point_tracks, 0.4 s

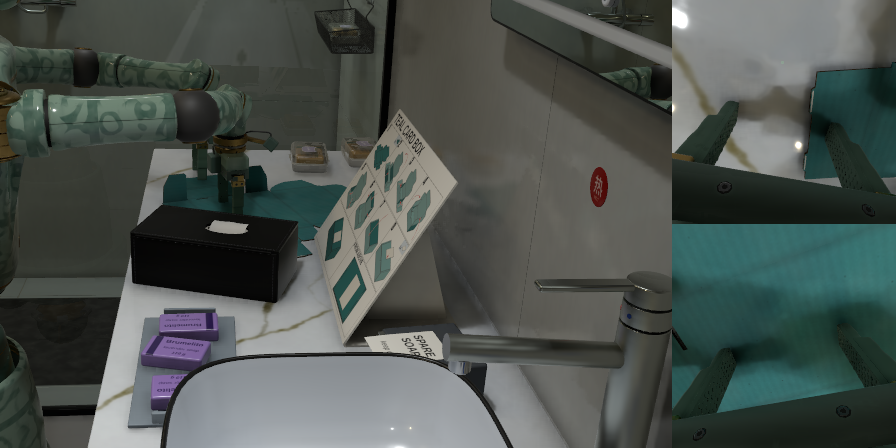R -220 -40 1823, -4 93 37, 38 36 -85, 95. L -316 -125 2025, -5 95 30, 28 30 -91, 81. Base. Camera 658, 5 -93 -37
0: (229.3, 148.8, 1.779)
1: (221.8, 195.0, 1.872)
2: (237.3, 213.6, 1.774)
10: (198.7, 117.6, 1.989)
11: (201.5, 174.3, 1.978)
12: (195.7, 163.6, 2.071)
base: (0.000, 0.000, 0.000)

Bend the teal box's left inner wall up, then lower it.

0: (229.5, 154.8, 1.785)
1: (221.9, 201.1, 1.877)
2: (237.5, 219.4, 1.778)
10: (199.8, 117.8, 1.986)
11: (202.4, 174.4, 1.974)
12: (196.8, 164.6, 2.066)
base: (0.000, 0.000, -0.001)
